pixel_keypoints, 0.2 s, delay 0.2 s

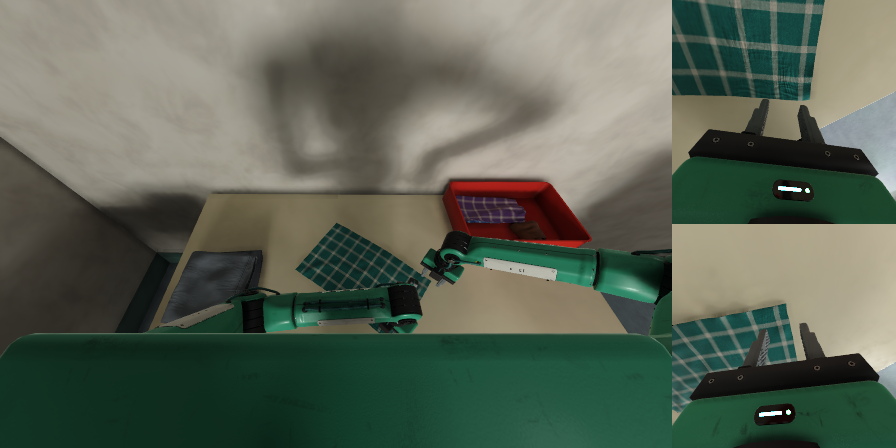R 331 187 788, 2 59 81, 76 51 -39, 46. L 157 306 689, 1 60 80, 69 58 -44, 43. Base. Head 0 54. Camera 817, 0 -58 -82

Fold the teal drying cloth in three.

R605555526584570521602586523 L571651513571676513553655508 B500500500 E499500
